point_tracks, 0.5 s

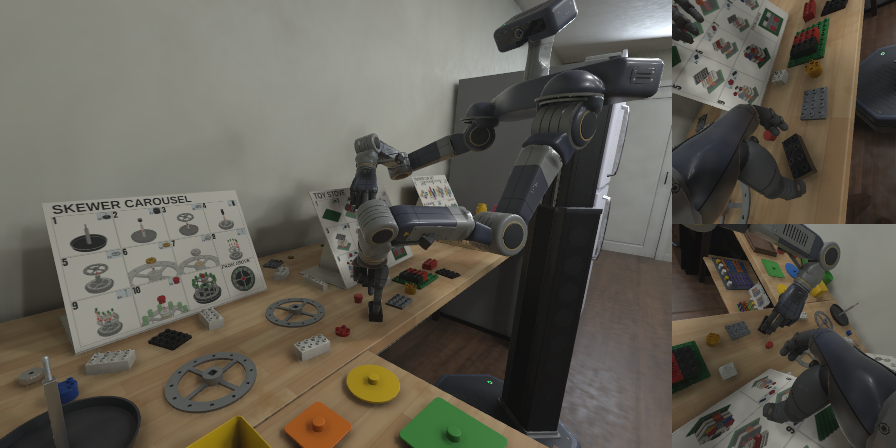R 97 -22 941, -2 98 21, -14 21 -97, 71, tips 15 4 124, 23 89 125, 6 90 125, -10 40 66, -22 39 60. L 93 176 750, -3 98 22, -7 21 -97, 74, tips 15 -2 124, 24 -91 125, 6 -92 125, -10 -40 66, -21 -39 60. Base. Camera 373, 2 -98 -21
0: (369.3, 174.9, 0.916)
1: (368.1, 213.0, 0.985)
2: (367.0, 218.7, 0.897)
3: (0.015, 0.004, 0.124)
4: (0.023, 0.089, 0.125)
5: (0.006, 0.090, 0.125)
6: (-0.010, 0.040, 0.066)
7: (-0.022, 0.039, 0.060)
10: (377.2, 248.7, 0.724)
11: (375.5, 306.7, 0.704)
12: (373.4, 289.1, 0.796)
13: (0.015, -0.002, 0.124)
14: (0.024, -0.091, 0.125)
15: (0.006, -0.092, 0.125)
16: (-0.010, -0.040, 0.066)
17: (-0.021, -0.039, 0.060)
base: (0.000, 0.000, 0.000)

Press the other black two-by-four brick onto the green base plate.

0: (369.2, 174.9, 0.916)
1: (368.1, 213.0, 0.985)
2: (366.9, 218.7, 0.897)
7: (-0.021, 0.039, 0.060)
10: (376.7, 251.8, 0.728)
11: (374.8, 309.6, 0.707)
12: (373.1, 292.0, 0.799)
14: (0.024, -0.091, 0.126)
